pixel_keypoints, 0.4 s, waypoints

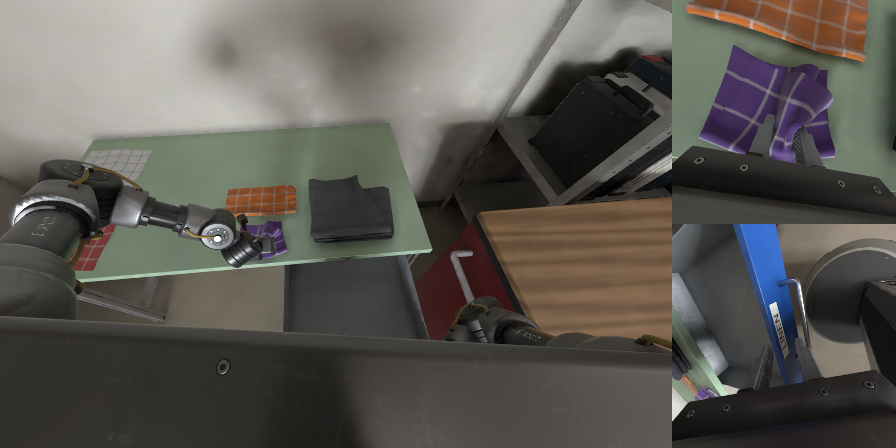R 79 402 593, -5 11 99, 8 99 -10, 32. L -250 69 810, -4 2 100, 100 -8 4, 28. Base. Head 3 58. Camera 1547, 0 -53 -85

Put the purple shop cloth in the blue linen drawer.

R541786500 L413530458432526464418527464 B500500500 E499500
